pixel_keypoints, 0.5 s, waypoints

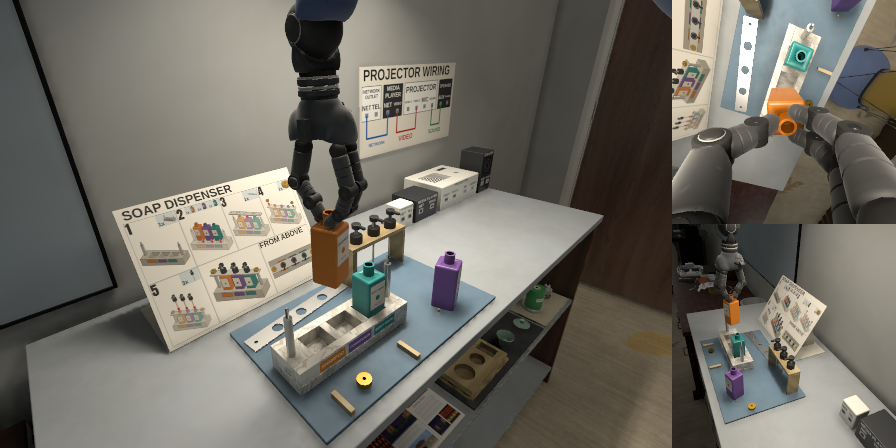R -14 -21 579, 6 91 41, 84 17 -51, 8, tips 0 -16 175, 15 14 178, -15 16 178. Base. Camera 1341, -3 -91 -42

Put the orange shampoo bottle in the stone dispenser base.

R467456510470555507477561508t500518492i500485494m500484493 B500500500
